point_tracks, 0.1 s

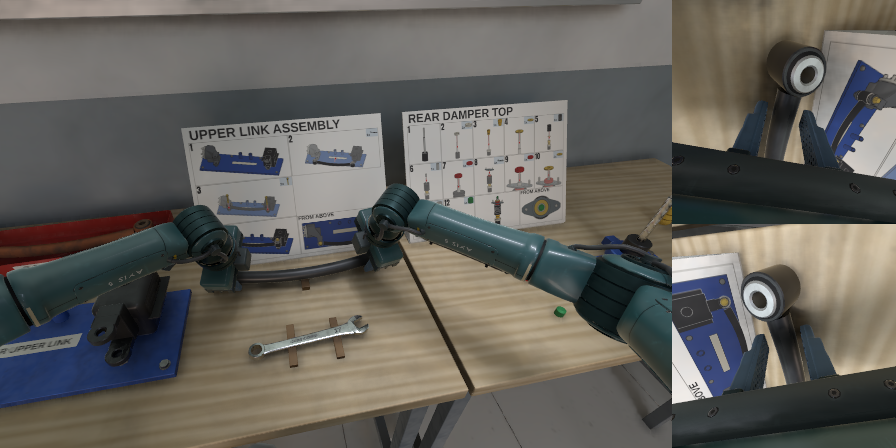R 64 71 709, -15 46 87, 33 86 -39, 35. L -200 104 669, -1 44 90, 2 -90 44, 35. Base. Head -11 39. Camera 536, 0 -78 -63
0: (380.1, 231.5, 0.604)
1: (360.2, 244.7, 0.720)
2: (369.7, 268.0, 0.698)
10: (217.9, 252.7, 0.562)
11: (238.1, 261.3, 0.682)
12: (234.0, 287.8, 0.657)
base: (0.000, 0.000, 0.000)
head: (-0.200, 0.679)

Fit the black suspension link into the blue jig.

0: (378.4, 234.4, 0.613)
1: (359.0, 246.8, 0.729)
2: (368.3, 269.9, 0.707)
10: (220.4, 255.4, 0.571)
11: (240.0, 263.3, 0.691)
12: (235.9, 289.6, 0.666)
head: (-0.199, 0.680)
